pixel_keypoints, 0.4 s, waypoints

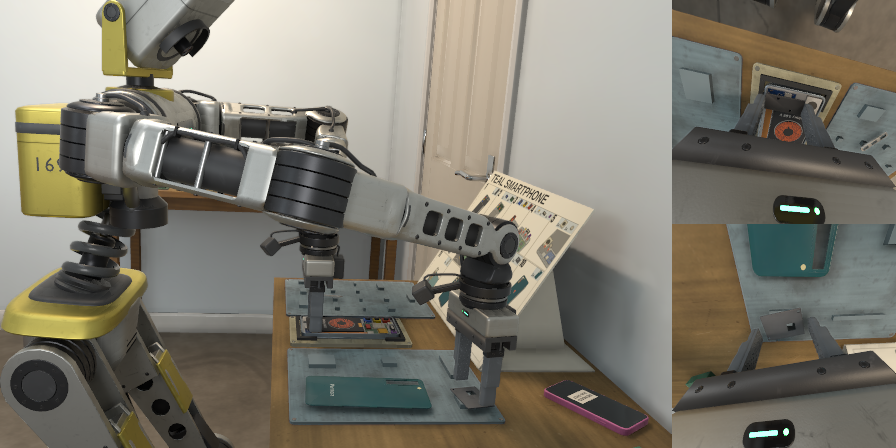R 194 224 849, -5 97 22, -27 -22 94, 64. L -37 164 1058, -6 97 22, -9 -22 97, 52. Base. Camera 423, 5 -97 -22

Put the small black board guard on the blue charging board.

R645615500651758500622716500 L477542502476630499478651504 B500500500
